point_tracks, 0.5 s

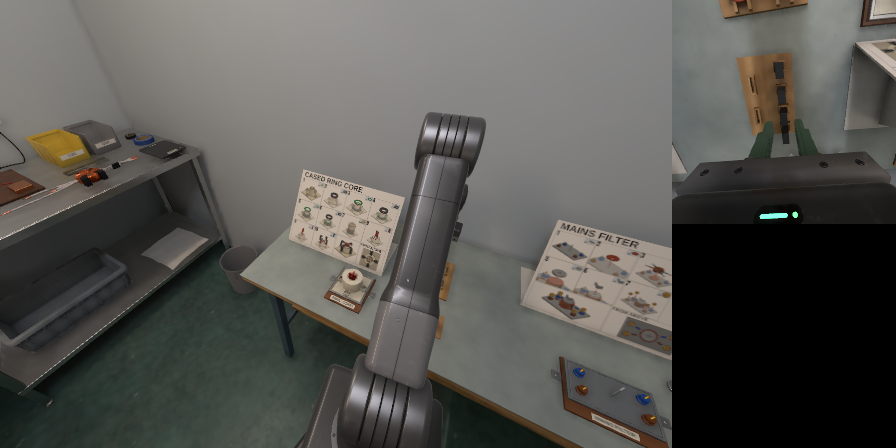R 349 85 938, 0 77 64, -88 -30 37, 30. Base. Camera 790, 0 -77 -64
0: (443.3, 220.9, 0.861)
1: (441.8, 249.8, 0.929)
2: (427.3, 245.0, 0.947)
base: (0.000, 0.000, 0.000)

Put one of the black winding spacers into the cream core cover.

0: (441.7, 227.7, 0.880)
1: (440.4, 255.4, 0.948)
2: (426.2, 250.6, 0.966)
